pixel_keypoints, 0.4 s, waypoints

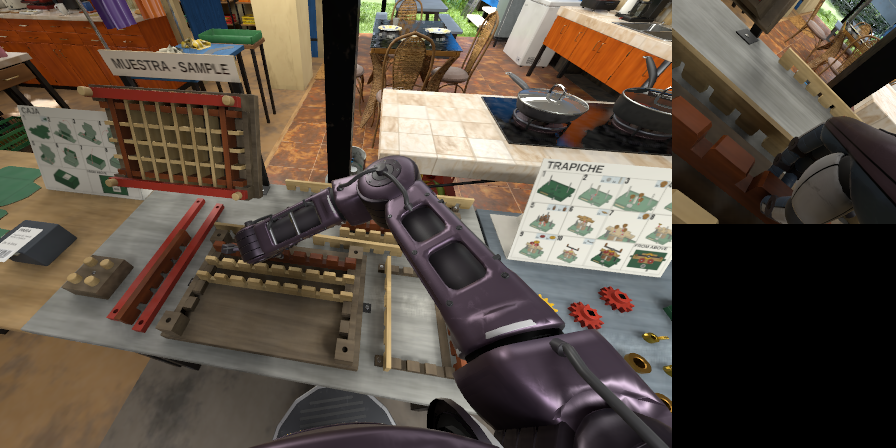R -144 75 637, 1 64 77, 16 -76 63, 12, tips 13 26 105, 21 51 106, 5 51 105, -8 36 47, -18 35 43. Base. Camera 607, 0 -64 -76

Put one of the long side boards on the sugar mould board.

R437498503444550498449531506t500495500i500504500m500504500r500500500l501499501 B500500500
